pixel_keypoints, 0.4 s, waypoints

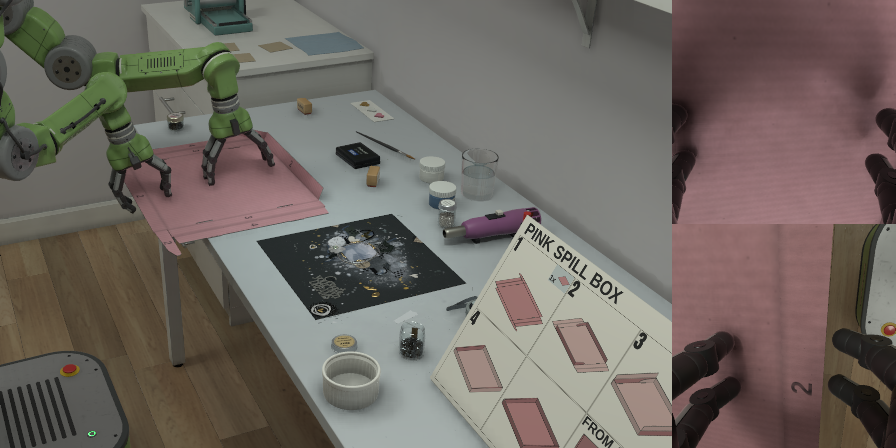R -411 -61 1980, 22 80 56, -88 41 -24, 66, tips 18 -41 147, 18 41 147, -18 40 146, -18 -41 147. L -221 -129 2076, 13 84 52, 90 -32 29, 126, tips 19 71 147, 18 -74 145, -18 -74 146, -18 70 147. Base. Camera 1651, 1 -88 -48

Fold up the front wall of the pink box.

R303384504339442504303465504t500500500i500500500m500500500r500500500 L391354503428409502374437504i500505502m500505502r500500500 B500500500
